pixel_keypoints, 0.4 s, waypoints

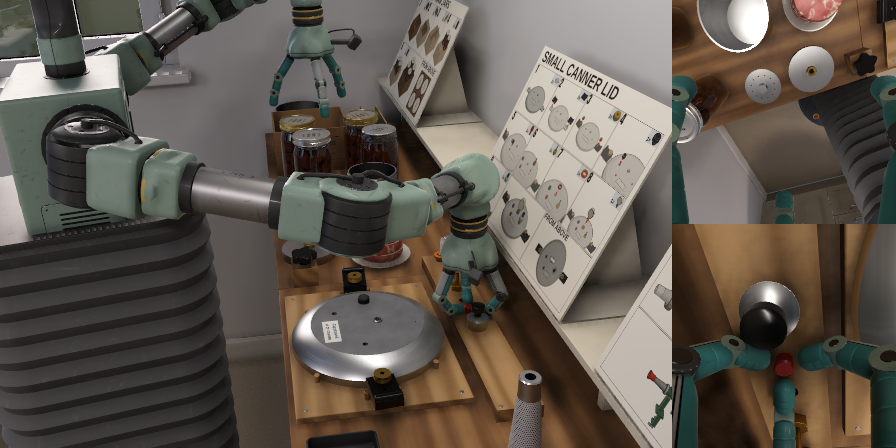R 228 146 1208, 8 90 43, -83 -17 53, 25, tips 0 -21 132, 18 10 132, -17 10 132. L -45 -246 1406, 5 90 43, 29 40 -87, 142, tips 0 82 147, 71 -41 147, -71 -41 147. Base. Camera 673, -5 -90 -43

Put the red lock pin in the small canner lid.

R631536502642633502621624501t500502500i499499500m501499500 L472224500487330500467301500 B500500500
